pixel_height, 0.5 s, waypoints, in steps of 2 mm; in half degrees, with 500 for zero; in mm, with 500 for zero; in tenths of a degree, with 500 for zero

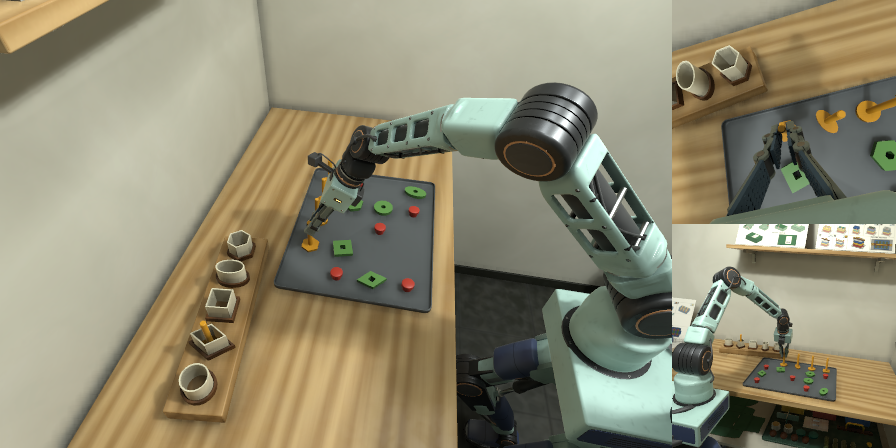R -49 703 686, -44 89 8, 18 0 98, 11. Base. Camera 1606, 1 71 70, 100 -1 0

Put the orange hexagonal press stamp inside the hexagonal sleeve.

R253209499499484500489 B500500500
